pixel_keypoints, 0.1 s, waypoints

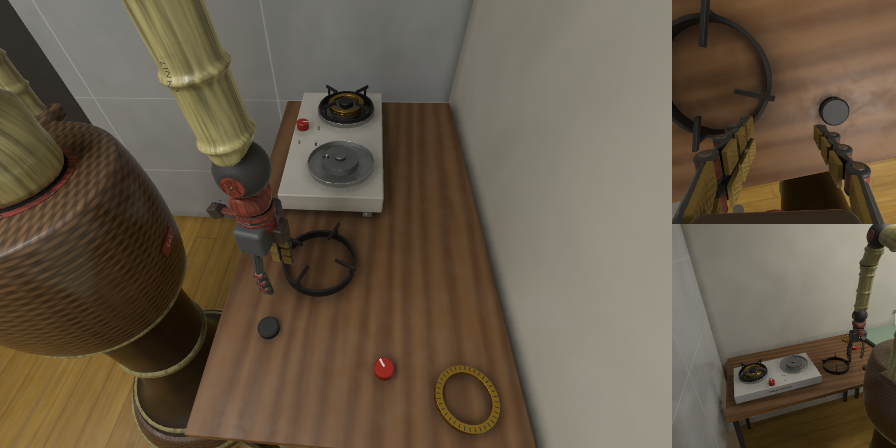R -125 97 692, 3 63 78, -27 75 -60, 66. Base. Camera 1501, -3 -64 -77

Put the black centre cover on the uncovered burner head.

R414572476434592481420649476 B500499500
